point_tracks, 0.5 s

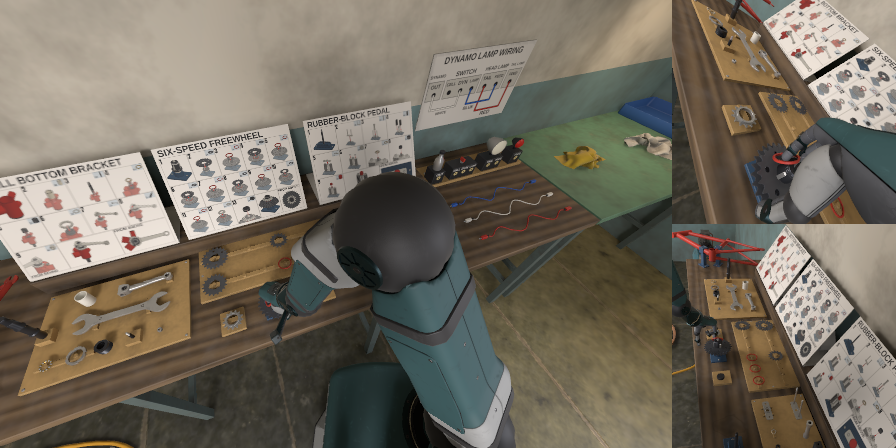R -163 231 729, -1 64 77, -77 -50 40, 39, tips 15 10 124, 15 84 125, 6 44 74. Base. Camera 796, 0 -64 -77
0: (268.2, 287.2, 0.636)
1: (283.5, 313.4, 0.717)
2: (269.1, 300.2, 0.740)
3: (0.015, 0.010, 0.124)
4: (0.015, 0.084, 0.125)
5: (0.006, 0.044, 0.074)
base: (0.000, 0.000, 0.000)

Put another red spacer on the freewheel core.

0: (267.2, 287.8, 0.633)
1: (282.8, 314.1, 0.714)
2: (268.3, 300.7, 0.738)
4: (0.014, 0.084, 0.125)
5: (0.006, 0.043, 0.074)
